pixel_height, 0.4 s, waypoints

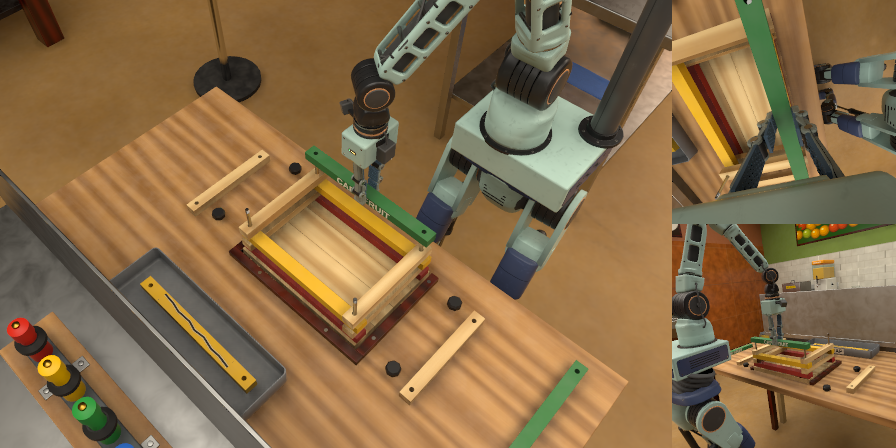R 56 978 785, 0 100 0, 69 0 72, 27. Base. Camera 1154, -1 81 58, 100 1 0

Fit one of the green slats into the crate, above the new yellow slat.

R366199141500500500473 B500500500
